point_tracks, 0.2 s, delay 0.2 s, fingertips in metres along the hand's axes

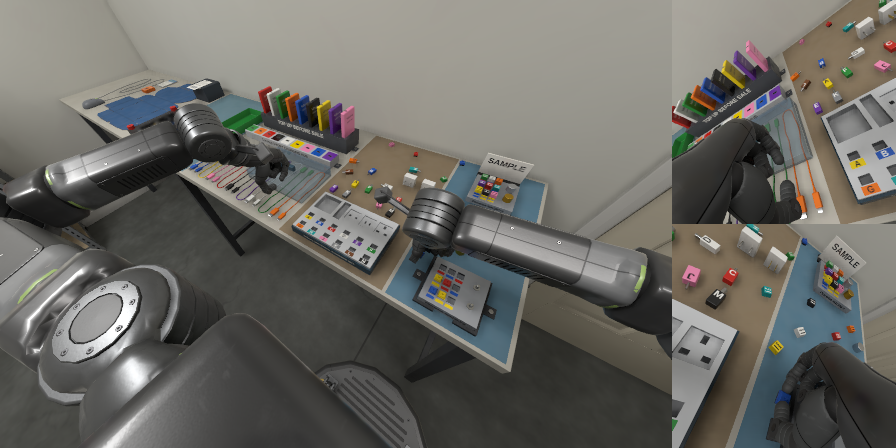R 198 74 527, -5 71 70, 73 -46 51, 3, tips 18 33 106, 18 59 108, 6 43 67, -10 41 60, -22 40 54. L -150 -99 579, 7 63 77, -43 72 -55, 10, tips 18 -29 106, 18 -65 108, 6 -43 74, -10 -40 66, -21 -39 59. Base. Head 37 46. Camera 500, -7 -63 -78
0: (438.2, 217.3, 0.442)
1: (416.5, 257.0, 0.521)
2: (421.7, 251.8, 0.533)
3 thumb: (0.018, 0.033, 0.106)
4 index: (0.018, 0.059, 0.108)
5 middle: (0.006, 0.043, 0.067)
6 ring: (-0.010, 0.041, 0.060)
7 little: (-0.022, 0.040, 0.054)
10: (262.3, 142.6, 0.486)
11: (273.6, 188.3, 0.571)
12: (280.2, 181.1, 0.588)
13 thumb: (0.018, -0.029, 0.106)
14 index: (0.018, -0.065, 0.108)
15 middle: (0.006, -0.043, 0.074)
16 ring: (-0.010, -0.040, 0.066)
17 little: (-0.021, -0.039, 0.059)
base: (0.000, 0.000, 0.000)
head: (0.650, 0.799)

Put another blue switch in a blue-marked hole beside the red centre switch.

0: (477.6, 228.3, 0.414)
1: (451.1, 269.8, 0.490)
2: (453.7, 263.8, 0.502)
3 thumb: (0.018, 0.036, 0.105)
4 index: (0.018, 0.055, 0.107)
5 middle: (0.006, 0.043, 0.066)
7 little: (-0.021, 0.040, 0.054)
10: (262.5, 142.5, 0.486)
11: (273.8, 188.3, 0.571)
12: (280.4, 181.0, 0.587)
16 ring: (-0.010, -0.041, 0.066)
17 little: (-0.021, -0.040, 0.059)
